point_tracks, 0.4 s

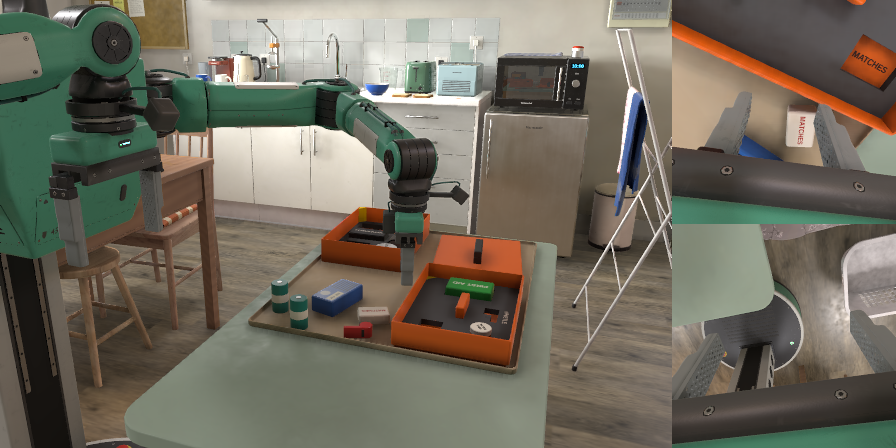R -244 14 663, 0 95 31, -38 29 -88, 110. L 129 87 1082, 0 95 31, -9 31 -95, 55. Base. Camera 510, 0 -95 -31
0: (104.2, 128.3, 0.626)
1: (154.8, 219.0, 0.720)
2: (72.6, 254.9, 0.606)
10: (407.8, 207.6, 1.044)
11: (406.1, 278.8, 1.047)
12: (405.0, 262.8, 1.118)
base: (0.000, 0.000, 0.000)

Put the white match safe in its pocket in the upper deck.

0: (104.1, 128.4, 0.626)
1: (154.6, 219.2, 0.720)
2: (72.4, 255.0, 0.606)
10: (374.5, 220.2, 1.027)
11: (375.3, 292.6, 1.028)
12: (371.0, 275.6, 1.099)
